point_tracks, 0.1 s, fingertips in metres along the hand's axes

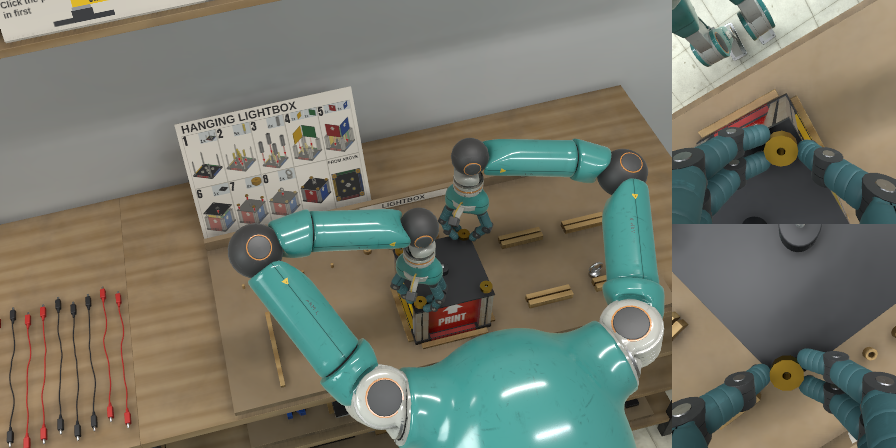R 276 19 1751, 8 63 77, -91 -27 32, 20, tips 0 -18 145, 12 18 146, -12 19 147. L 168 153 1652, 8 63 78, -95 -20 26, 19, tips 0 18 146, 12 -19 147, -12 -18 147. Base. Camera 1549, -8 -63 -77
0: (466.3, 194.8, 1.658)
1: (472.8, 234.3, 1.745)
2: (455.0, 229.2, 1.757)
3 thumb: (0.000, -0.018, 0.145)
4 index: (0.012, 0.018, 0.146)
5 middle: (-0.012, 0.019, 0.147)
10: (418.2, 264.0, 1.559)
11: (408.9, 296.7, 1.657)
12: (427.8, 301.0, 1.647)
13 thumb: (0.000, 0.018, 0.146)
14 index: (0.012, -0.019, 0.147)
15 middle: (-0.012, -0.018, 0.147)
base: (0.000, 0.000, 0.000)

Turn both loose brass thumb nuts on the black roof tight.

0: (466.1, 194.9, 1.658)
1: (467.5, 234.3, 1.745)
2: (459.7, 229.4, 1.756)
3 thumb: (0.000, -0.006, 0.141)
4 index: (0.012, 0.010, 0.143)
5 middle: (-0.012, 0.010, 0.144)
10: (417.8, 263.6, 1.559)
11: (413.6, 295.9, 1.657)
12: (422.5, 301.0, 1.648)
13 thumb: (0.000, 0.009, 0.143)
14 index: (0.012, -0.013, 0.145)
15 middle: (-0.012, -0.012, 0.145)
